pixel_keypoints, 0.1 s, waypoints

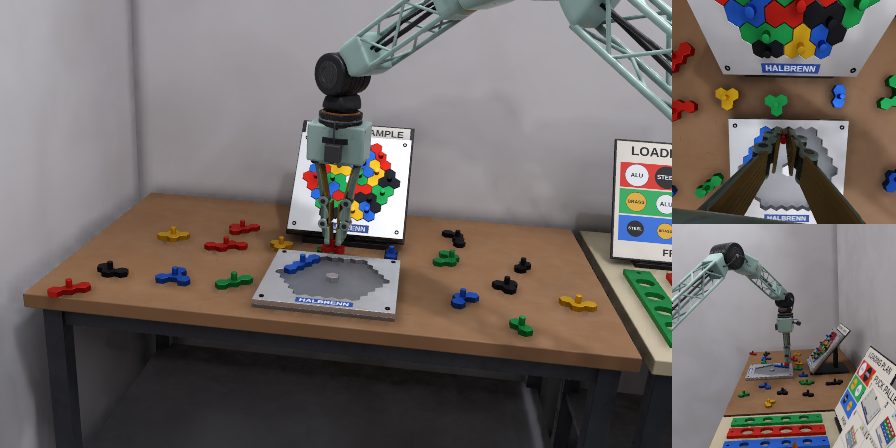R -3 19 1527, -5 94 33, 97 13 -21, 11. Base. Camera 609, 5 -94 -34

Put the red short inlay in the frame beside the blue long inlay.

R500436501493514500501516502 B500500500
